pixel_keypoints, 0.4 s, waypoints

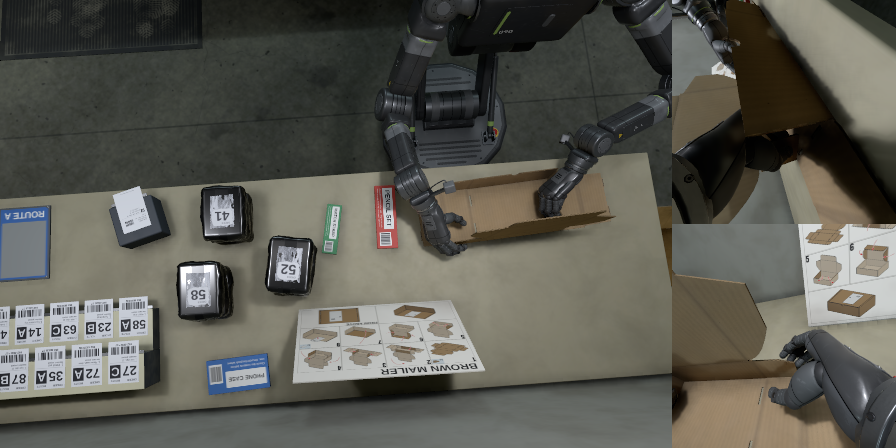R 342 30 1292, 78 17 60, -9 98 -16, 50, tips 15 15 124, 21 79 125, 4 79 125, -13 79 121, -28 82 109. L 608 -29 1330, 26 83 49, 96 -29 0, 0, tips 16 -42 123, 22 -54 126, 6 -52 124, -12 -50 120, -27 -51 108. Base. Camera 1339, 0 -15 -99

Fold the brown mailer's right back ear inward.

R604473506634480507623519507t500500500i500500500r500500500l500500500 L713430506717483507710487507t506461476i498524487m499510495r501502499l500500500 B500500500
